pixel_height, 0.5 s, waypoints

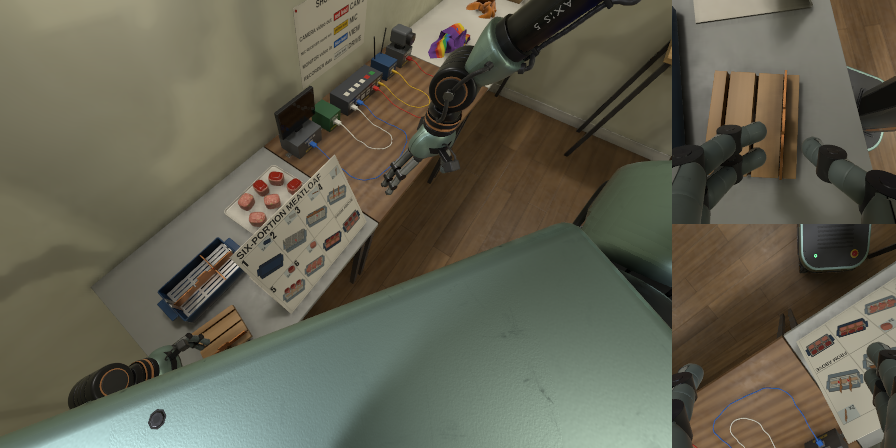R 186 486 377, 0 100 0, -94 0 -35, 126, tips 0 -75 146, 12 74 147, -12 74 147. L -343 772 20, 34 90 28, 63 0 -78, 28, tips 0 23 145, 12 -22 146, -12 -22 146. Base. Camera 877, 0 89 46, 100 0 0

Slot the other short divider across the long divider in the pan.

R416175391 L207352093500501500499t500499500i500502500m500502500 B500500500
